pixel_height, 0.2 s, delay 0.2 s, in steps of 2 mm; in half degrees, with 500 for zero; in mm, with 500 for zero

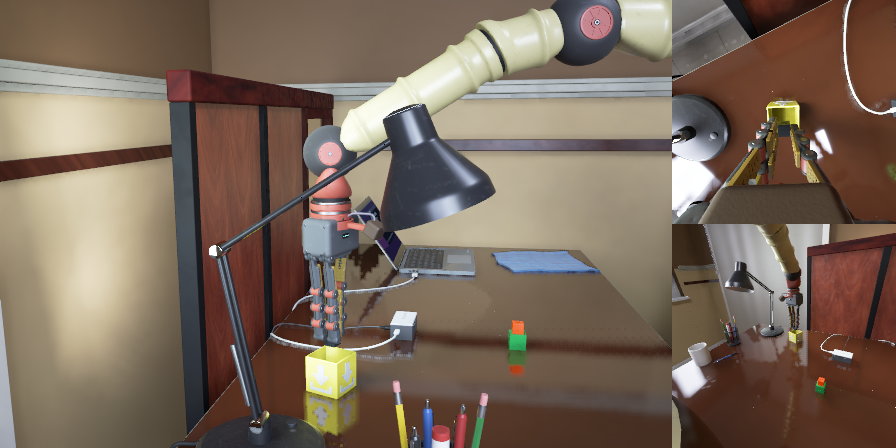R -8 330 948, 0 100 0, 53 0 85, 20. Camera 1187, 0 17 99, 100 1 0

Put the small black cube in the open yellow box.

R331334421500500500495
